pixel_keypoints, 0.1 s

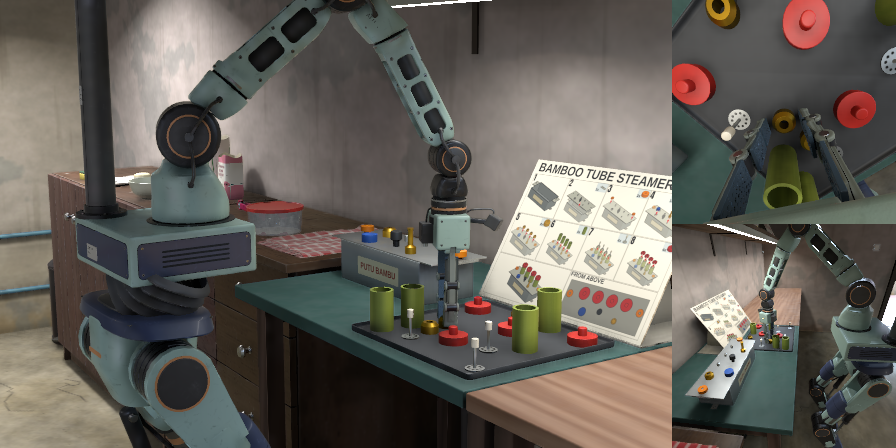R 202 158 1798, 1 98 18, 8 17 -98, 43. Base. Camera 1283, -1 -98 -17

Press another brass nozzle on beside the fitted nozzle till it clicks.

R610535500606625500613639501 B500500500
